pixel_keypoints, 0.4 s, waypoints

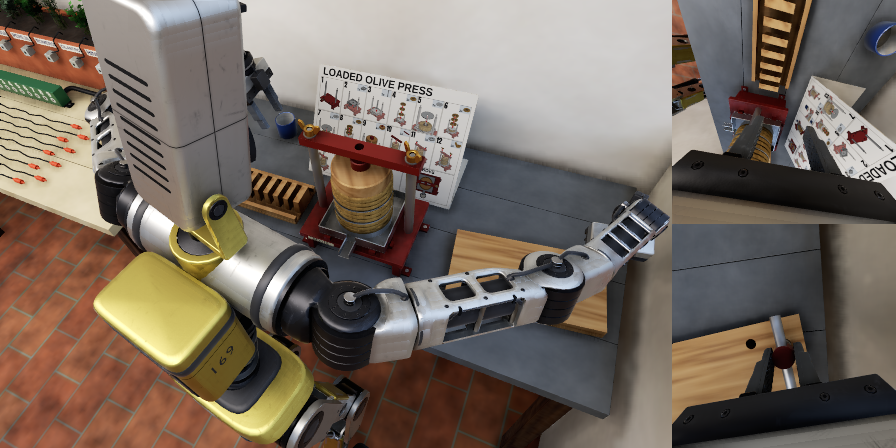R 572 71 996, 17 37 91, 95 19 -26, 27. L -158 -262 1110, 40 64 65, 42 -76 50, 56. Base. Camera 999, -9 -58 -81

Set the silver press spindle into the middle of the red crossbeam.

R789496462760527463771529470 L408273500
